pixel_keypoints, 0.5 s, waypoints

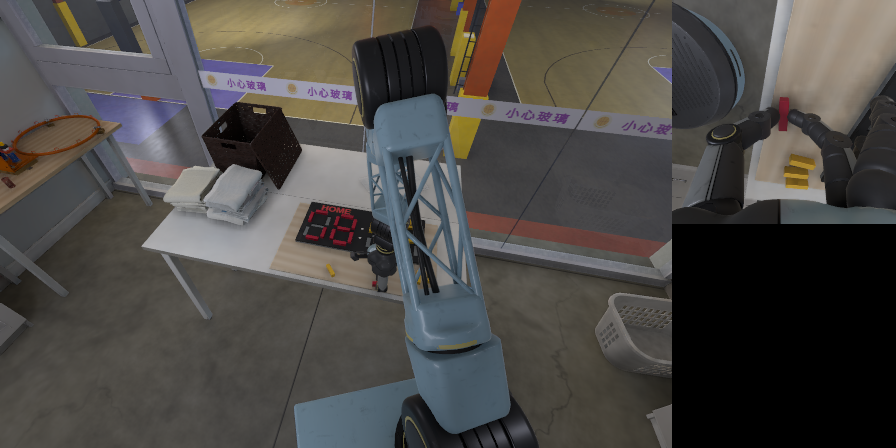R 146 191 1046, 0 68 73, 4 -73 68, 9, tips 0 -18 176, 30 114 165, 0 15 178, -30 116 164. Camera 928, 0 -68 -73

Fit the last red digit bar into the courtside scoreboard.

R545542487541579491541572485t500504499i500496502m500494498r500498502
